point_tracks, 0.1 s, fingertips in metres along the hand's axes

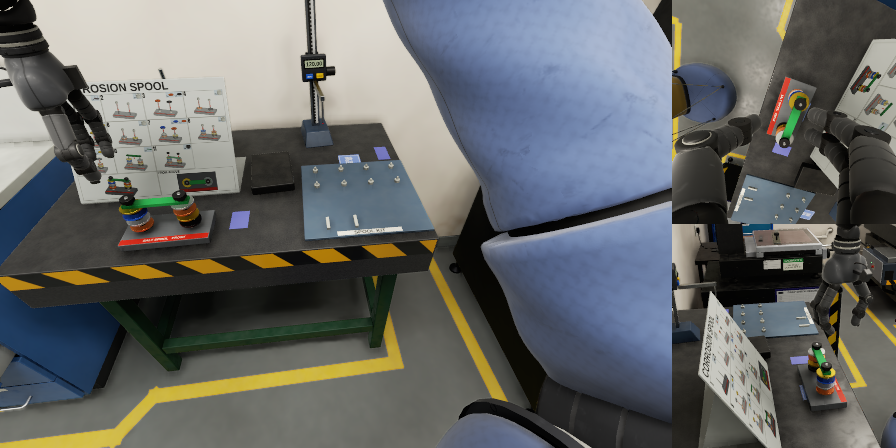R -442 -117 551, -1 72 69, -40 -64 66, 59, tips 0 -41 177, 15 40 178, -15 40 178. Base. Camera 530, 0 -72 -69
0: (50.1, 91.5, 0.469)
1: (89.6, 170.1, 0.525)
2: (95.3, 148.6, 0.578)
3 thumb: (0.000, -0.041, 0.177)
4 index: (0.015, 0.040, 0.178)
5 middle: (-0.015, 0.040, 0.178)
base: (0.000, 0.000, 0.000)

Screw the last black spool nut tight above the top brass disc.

0: (44.5, 88.3, 0.454)
1: (85.5, 169.7, 0.510)
2: (91.9, 147.8, 0.563)
4 index: (0.015, 0.041, 0.178)
